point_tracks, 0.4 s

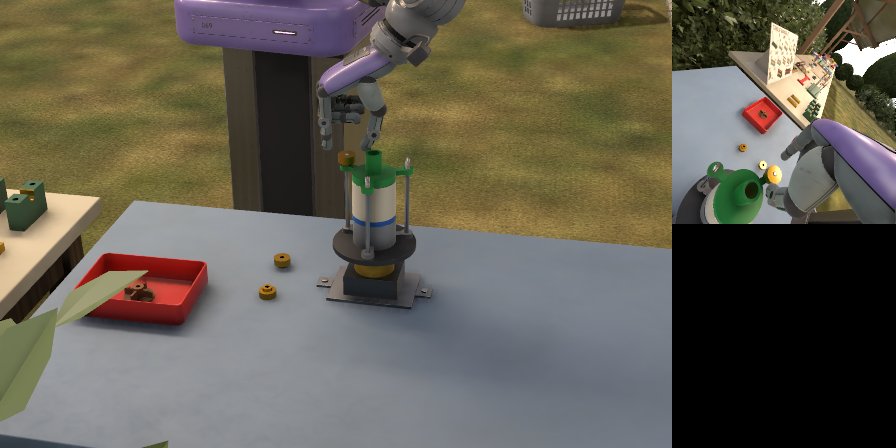R 14 -111 1368, 1 88 47, -100 -3 9, 18, tips 15 22 122, 15 74 123, 6 36 86, -9 31 78, -18 32 70. Base. Camera 1561, -2 -88 -47
0: (344.3, 54.7, 1.312)
1: (359.4, 140.7, 1.367)
2: (331.0, 140.0, 1.370)
3: (0.015, 0.022, 0.122)
4: (0.015, 0.074, 0.123)
5: (0.006, 0.036, 0.086)
6: (-0.009, 0.031, 0.078)
7: (-0.018, 0.032, 0.070)
base: (0.000, 0.000, 0.000)

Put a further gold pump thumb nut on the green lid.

0: (338.2, 38.6, 1.292)
1: (353.2, 124.4, 1.353)
2: (325.2, 127.7, 1.345)
3: (0.015, 0.021, 0.122)
4: (0.015, 0.074, 0.124)
5: (0.006, 0.036, 0.087)
6: (-0.008, 0.031, 0.078)
